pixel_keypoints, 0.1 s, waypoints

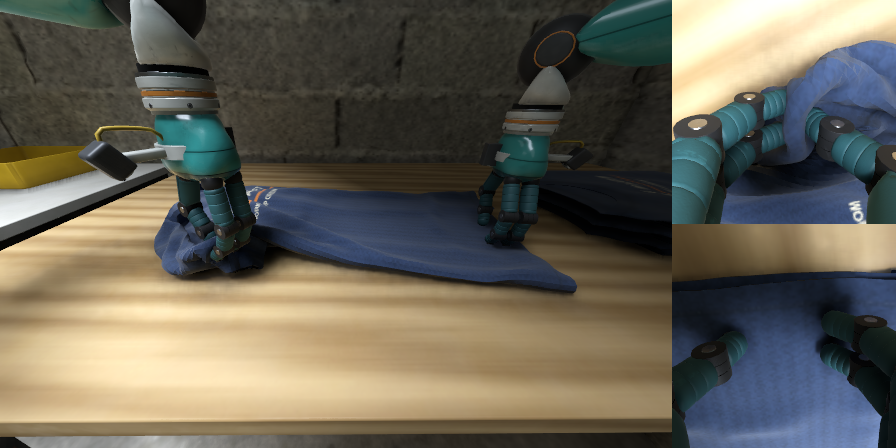R 262 4 378, 0 88 47, -18 46 -87, 47, tips 0 -33 146, 12 31 147, -12 31 147. L -140 26 279, 0 88 47, -87 -23 43, 4, tips 0 18 145, 12 -2 146, -12 -3 145. Base. Head 0 28. Camera 199, 0 -88 -47

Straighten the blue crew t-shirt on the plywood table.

R681395503645489508662520497t500500500i500500500m500501501 L339348410369513425378520426t500477490i500518489m500517491 B500500500 E502500
